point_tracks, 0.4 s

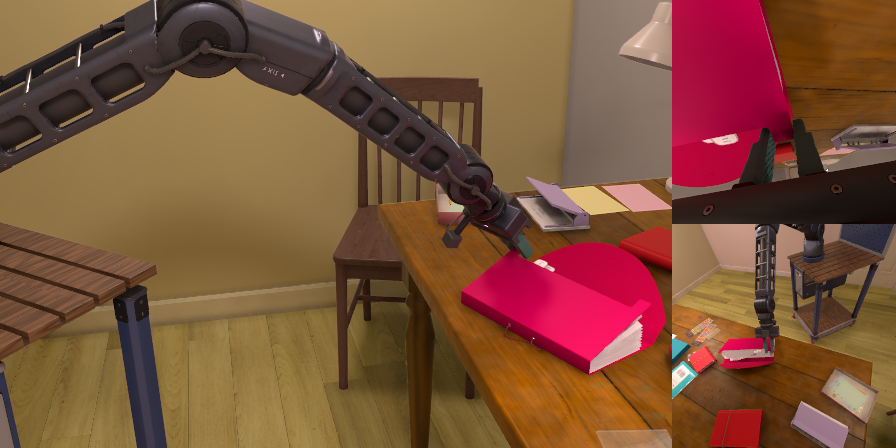R 334 44 1473, 56 56 60, -54 -30 78, 21. Camera 689, -4 -92 -38
0: (489.5, 209.2, 1.401)
1: (527.2, 250.9, 1.457)
2: (511.1, 243.6, 1.489)

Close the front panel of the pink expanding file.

0: (496.1, 208.0, 1.403)
1: (534.8, 250.9, 1.455)
2: (520.7, 243.6, 1.487)
